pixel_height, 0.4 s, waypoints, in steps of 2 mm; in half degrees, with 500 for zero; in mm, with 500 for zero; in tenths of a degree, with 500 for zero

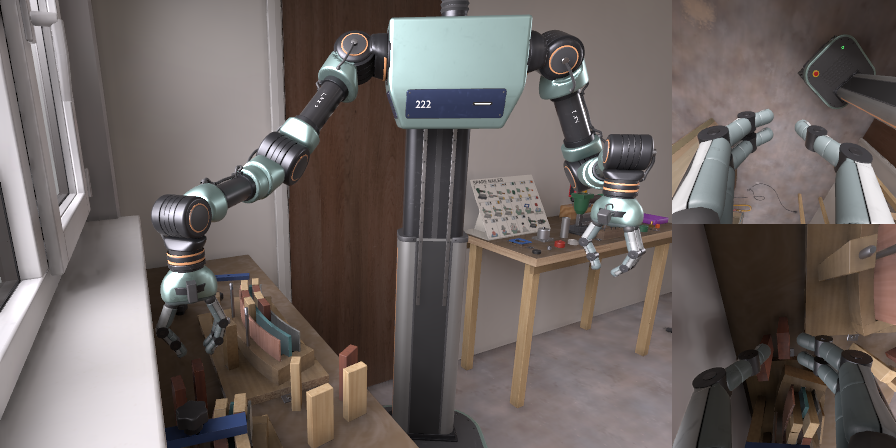R -250 388 662, 0 100 0, 90 0 43, 29, tips 0 -24 145, 12 22 147, -12 22 147. L 566 303 825, 0 100 0, -61 -1 80, 23, tips 0 21 145, 12 -19 146, -12 -19 146. Base. Camera 1320, 0 25 97, 100 1 0

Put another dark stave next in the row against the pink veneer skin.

R196355455500500500499t500501500i500499499m500499499 L606264509500500500501t500501500i500500500m500500500 B500500500
